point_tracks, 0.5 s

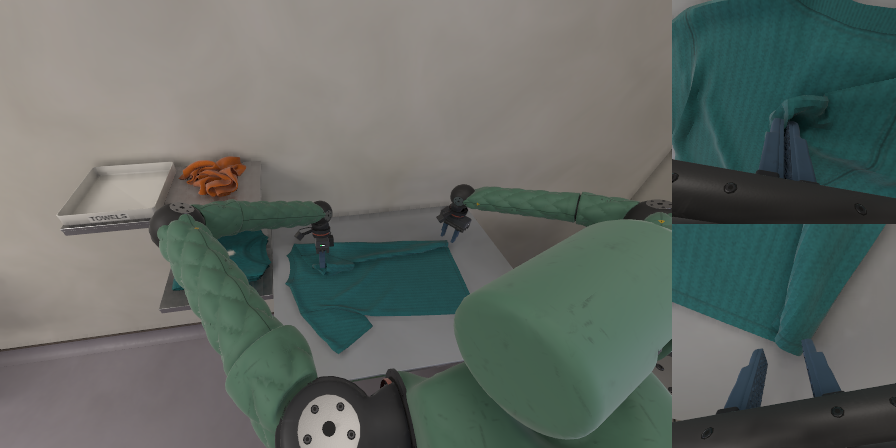R 464 51 1278, -2 74 67, -66 -51 55, 37. L -52 153 1185, 2 93 38, -13 -37 92, 3. Base. Camera 966, 2 -74 -67
0: (455.4, 213.3, 1.197)
1: (453.3, 239.2, 1.262)
2: (441.4, 231.7, 1.293)
10: (320.1, 234.3, 1.140)
11: (321.0, 261.4, 1.195)
12: (321.6, 264.4, 1.174)
base: (0.000, 0.000, 0.000)

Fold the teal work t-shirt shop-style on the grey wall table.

0: (454.3, 212.0, 1.202)
1: (452.0, 239.9, 1.258)
2: (441.0, 228.1, 1.309)
10: (320.2, 234.3, 1.139)
11: (321.1, 261.6, 1.194)
12: (321.6, 264.2, 1.175)
